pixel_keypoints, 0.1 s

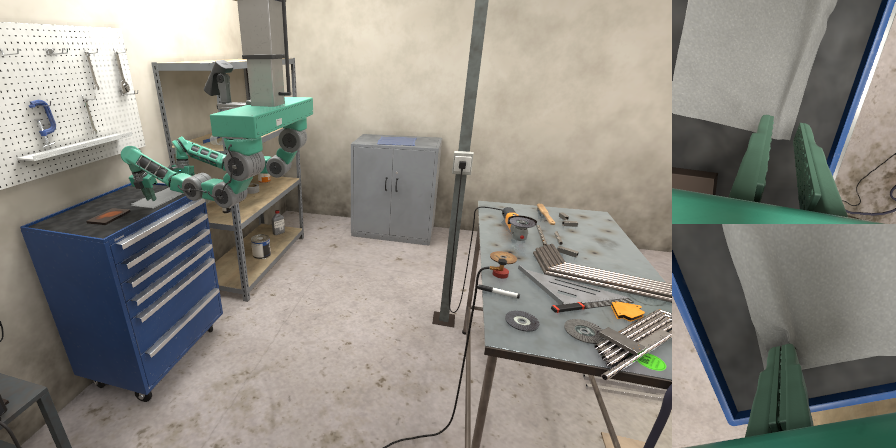R -823 -177 2137, -4 97 25, -95 -11 28, 0. L -896 -116 1919, 9 79 60, 96 10 -27, 22. Base. Camera 774, -1 -91 -40

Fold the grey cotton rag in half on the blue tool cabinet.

R347418501352451500346451502 L307432500 B500500500
